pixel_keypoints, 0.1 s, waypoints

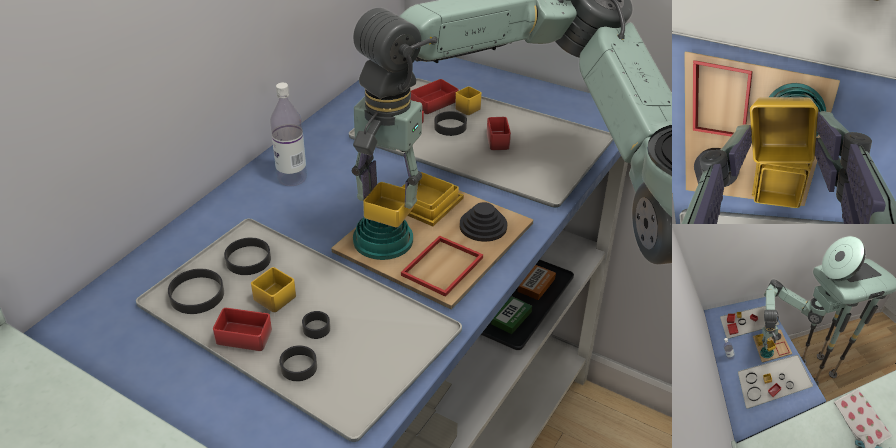R 79 -51 1276, 5 78 62, -88 -27 40, 59. Base. Camera 883, -6 -78 -62

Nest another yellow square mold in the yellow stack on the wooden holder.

R590297569607405564570384566 B501500500
